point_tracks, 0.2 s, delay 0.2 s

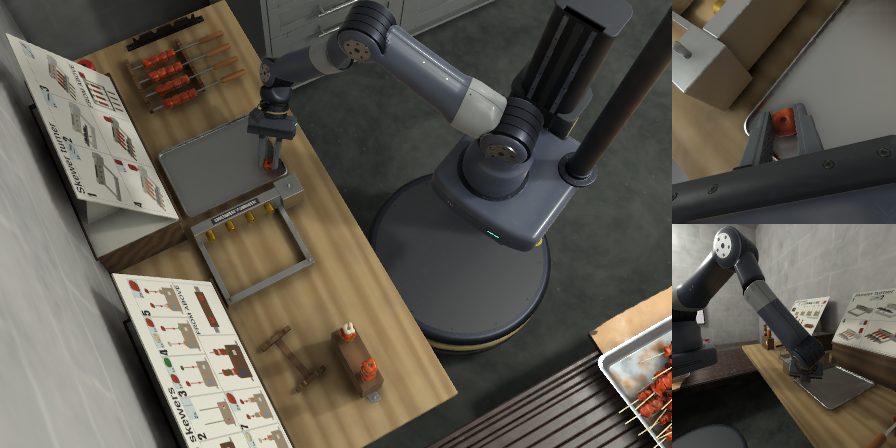R -166 -150 1796, -14 91 39, -98 -17 6, 24. Base. Camera 1621, 2 -39 -92
0: (272.4, 114.4, 1.749)
1: (276.1, 163.2, 1.795)
2: (258.7, 160.3, 1.797)
base: (0.000, 0.000, 0.000)

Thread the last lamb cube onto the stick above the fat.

0: (272.5, 107.0, 1.714)
1: (274.5, 156.9, 1.759)
2: (259.4, 154.2, 1.761)
